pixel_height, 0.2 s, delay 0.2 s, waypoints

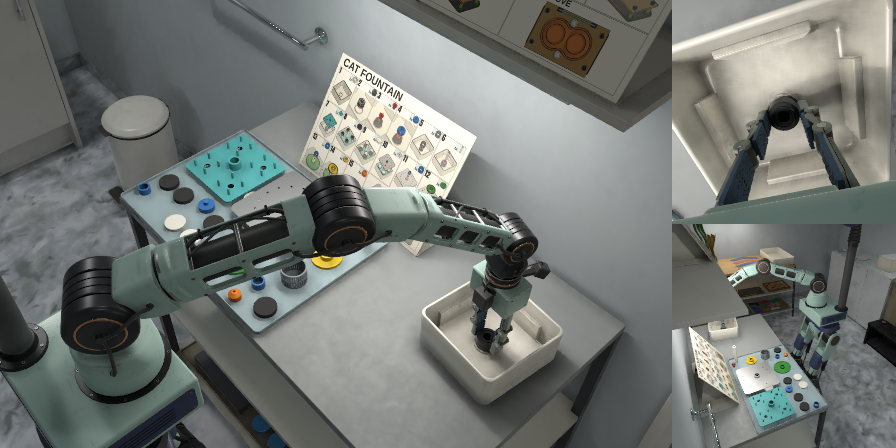R 290 1160 817, 1 100 1, 56 1 -83, 40. Base. Camera 1205, -1 72 69, 100 1 0

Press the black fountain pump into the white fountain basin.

R486337035499500501490 B500500500
